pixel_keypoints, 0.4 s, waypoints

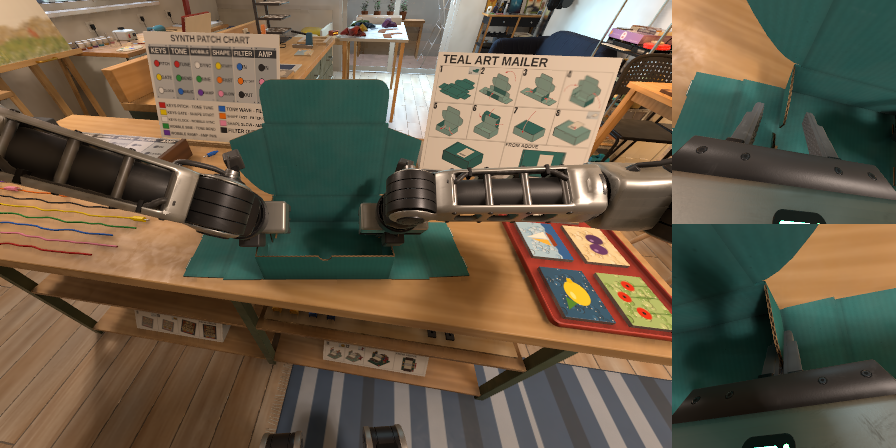R 96 16 527, 0 24 97, 100 -1 0, 2. L -132 0 489, -1 9 100, 100 -1 1, 55. Base. Head -3 45. Camera 401, 0 -71 -71

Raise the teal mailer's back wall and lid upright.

R555495517539516513546516513 L401446449444495443404495445 B500500500
